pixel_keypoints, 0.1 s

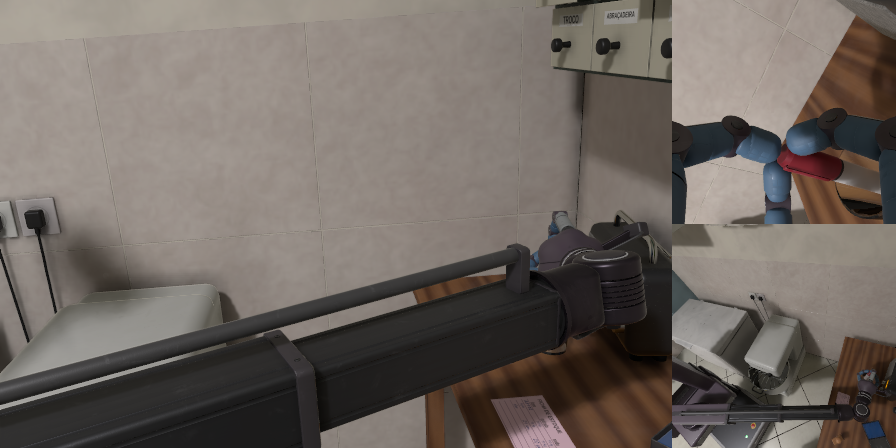R 326 40 893, 11 -12 99, 3 99 12, 11, tips 0 -11 128, 13 3 129, -15 4 130. Camera 488, -7 -95 -30

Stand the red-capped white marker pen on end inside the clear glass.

R735589511712553510712573509t500500500i489500495m511498493
